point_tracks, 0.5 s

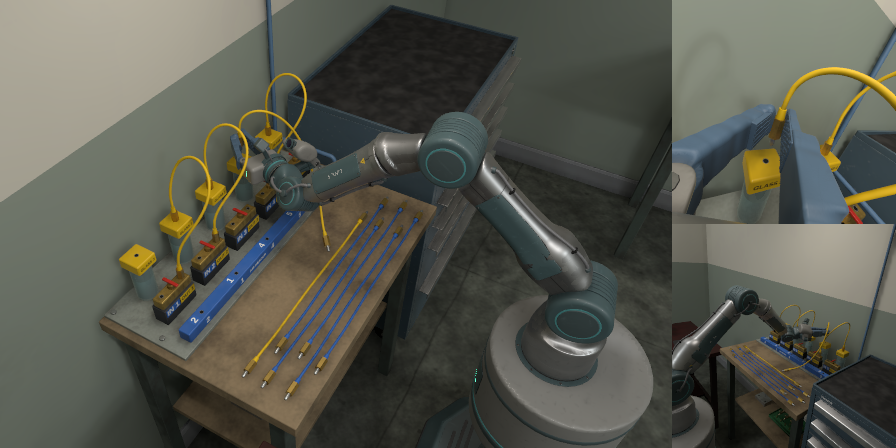R -225 -209 1414, -59 -58 56, 81 -40 43, 12. Base. Camera 1051, 3 -71 -70
0: (267.5, 162.3, 1.347)
1: (235.6, 138.4, 1.407)
2: (247.3, 133.9, 1.421)
base: (0.000, 0.000, 0.000)

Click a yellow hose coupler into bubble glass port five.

0: (266.8, 165.7, 1.361)
1: (236.2, 141.5, 1.423)
2: (245.8, 137.9, 1.435)
